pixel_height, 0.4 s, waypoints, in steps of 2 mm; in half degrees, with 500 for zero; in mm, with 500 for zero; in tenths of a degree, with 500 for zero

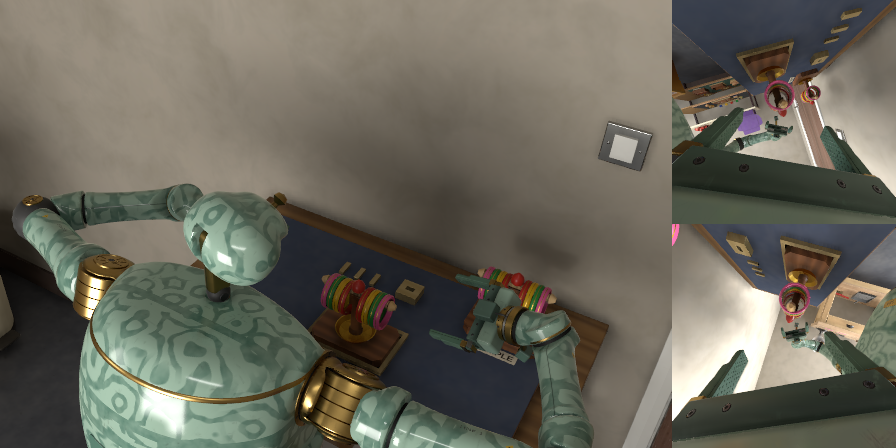R 246 1007 1063, -71 31 63, -44 51 -74, 108. L -104 1050 1265, 89 37 -28, 44 -50 74, 108. Base. Camera 2085, 2 61 79, 100 -3 0

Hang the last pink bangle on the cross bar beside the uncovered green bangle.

done
